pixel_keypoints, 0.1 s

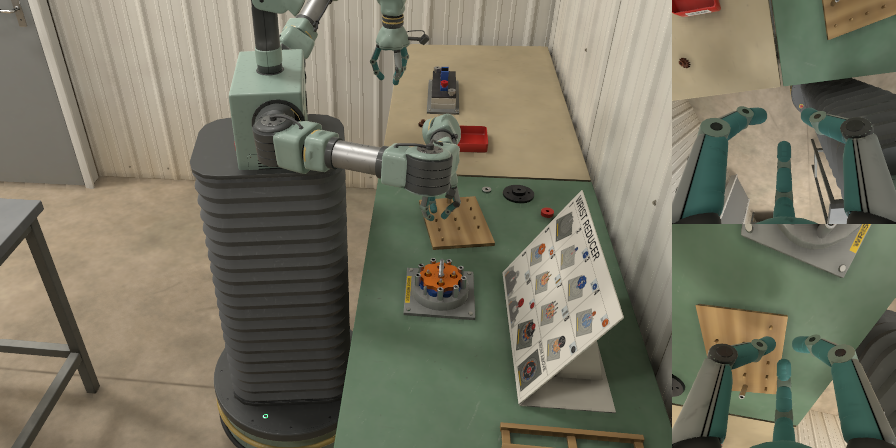R 264 -29 1711, 4 81 58, -94 -16 29, 24, tips 0 -20 146, 17 10 146, -17 10 146. L 164 -431 1895, 4 81 59, 25 56 -79, 45, tips 0 31 147, 27 -15 147, -27 -15 147. Base. Camera 1965, -4 -81 -59

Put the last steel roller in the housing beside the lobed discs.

R606404531613463531594460530t500500500i500500500m500499500 L555218500558284502552273498t500500500i500500500m500501500 B500500500
